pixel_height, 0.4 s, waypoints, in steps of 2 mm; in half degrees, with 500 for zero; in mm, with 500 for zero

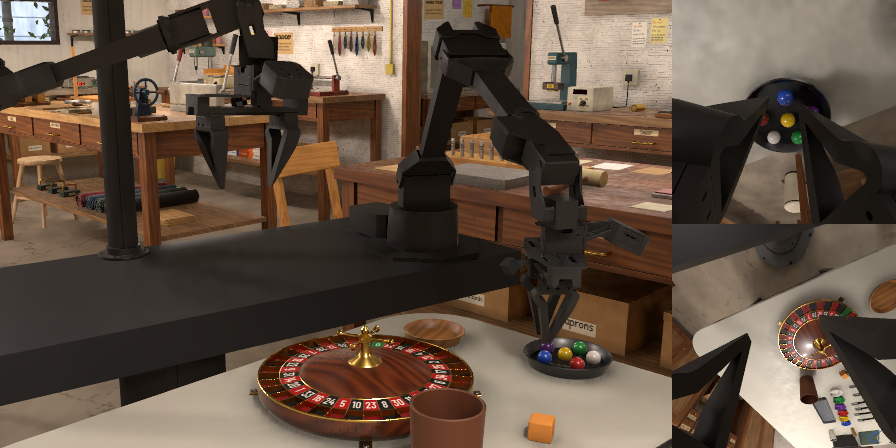R -109 158 970, -3 100 -4, 82 5 57, 66. L 262 347 946, 0 100 -1, 3 1 100, 30. Camera 1198, 0 22 98, 100 0 0

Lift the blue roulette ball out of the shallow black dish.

R247177520 L548352409500500500500
